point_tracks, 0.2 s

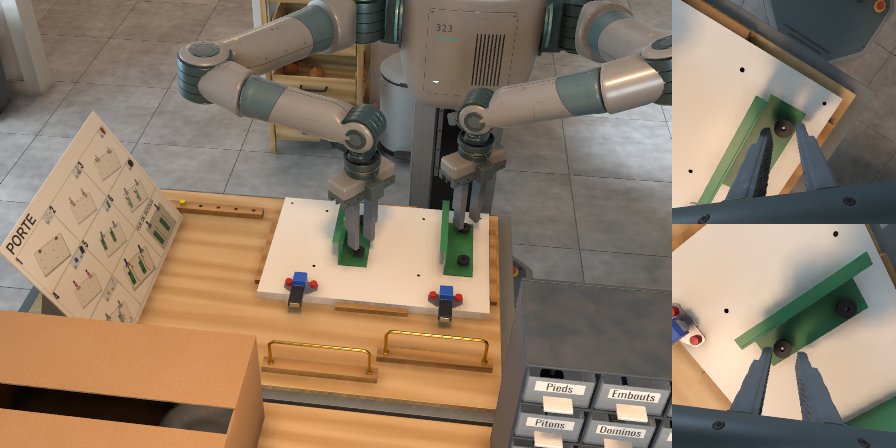R 50 28 1599, 1 76 64, 76 -42 49, 30. L 269 -12 1655, 1 76 65, 86 -34 38, 30. Base. Camera 1935, -1 -76 -65
0: (360.9, 189.1, 1.521)
1: (350.8, 242.3, 1.586)
2: (369.7, 231.5, 1.611)
10: (471.4, 170.6, 1.577)
11: (475.1, 213.3, 1.665)
12: (455.9, 221.4, 1.646)
base: (0.000, 0.000, 0.000)

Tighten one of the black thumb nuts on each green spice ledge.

0: (359.0, 192.3, 1.527)
1: (350.1, 246.1, 1.590)
2: (366.2, 233.6, 1.619)
10: (471.5, 170.5, 1.577)
11: (475.2, 213.3, 1.664)
12: (456.0, 221.3, 1.645)
